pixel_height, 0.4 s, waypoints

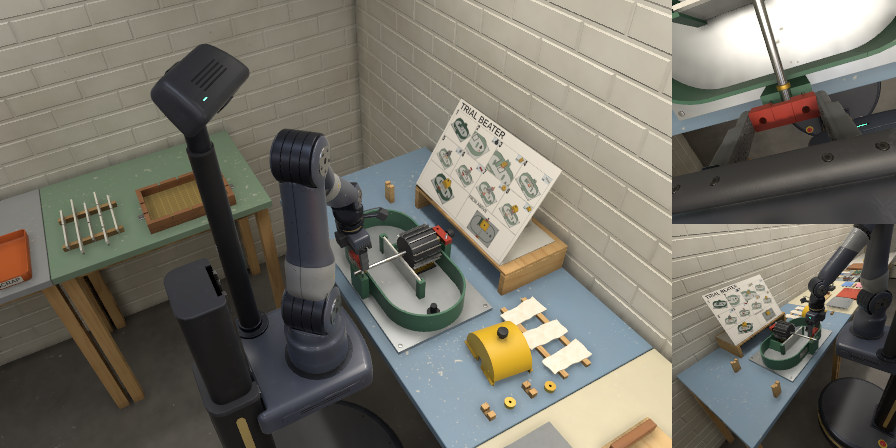R -19 1067 1038, 10 99 4, 45 0 -89, 67. Base. Camera 1212, -5 67 74, 100 7 0

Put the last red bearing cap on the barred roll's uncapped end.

R357259137501502501490 B500500500
